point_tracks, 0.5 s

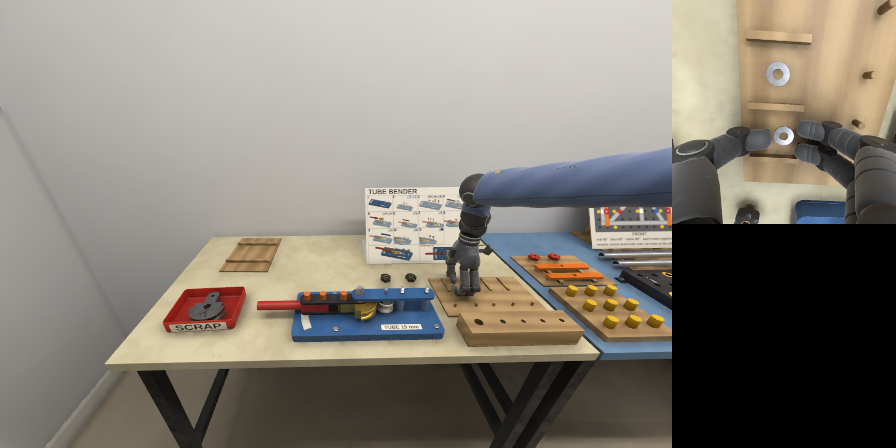R 408 213 852, 0 90 44, 2 44 -90, 27, tips 0 -26 158, 15 24 160, -15 24 160. Base. Camera 583, 0 -90 -45
0: (463.3, 256.1, 0.798)
1: (452.3, 281.2, 0.873)
2: (458.5, 290.5, 0.831)
3: (0.000, -0.026, 0.158)
4: (0.015, 0.024, 0.160)
5: (-0.015, 0.024, 0.160)
base: (0.000, 0.000, 0.000)

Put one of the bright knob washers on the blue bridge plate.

0: (462.9, 257.1, 0.799)
1: (452.6, 283.0, 0.869)
2: (457.5, 290.4, 0.836)
3: (0.000, -0.021, 0.158)
4: (0.015, 0.019, 0.160)
5: (-0.015, 0.019, 0.160)
